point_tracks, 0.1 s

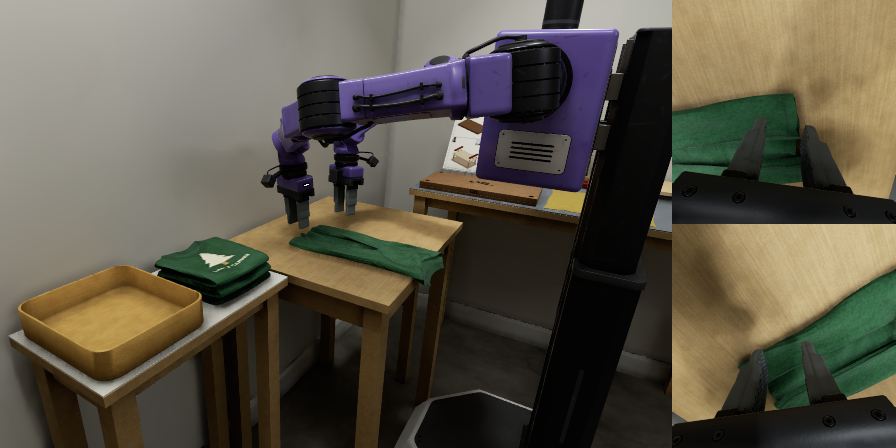R 25 -42 1163, -3 97 25, 63 21 -75, 38. L -98 -9 1075, 5 92 39, -66 -26 70, 38. Base. Camera 1149, 4 -94 -34
0: (345.2, 165.4, 1.133)
1: (337.2, 206.2, 1.185)
2: (350.5, 210.1, 1.141)
10: (293.2, 175.3, 1.029)
11: (290.7, 216.9, 1.096)
12: (303.9, 222.7, 1.055)
base: (0.000, 0.000, 0.000)

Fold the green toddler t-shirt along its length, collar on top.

0: (332.4, 167.7, 1.148)
1: (324.2, 208.5, 1.194)
2: (339.6, 211.5, 1.158)
10: (289.8, 178.0, 1.032)
11: (287.2, 220.2, 1.095)
12: (303.1, 224.4, 1.060)
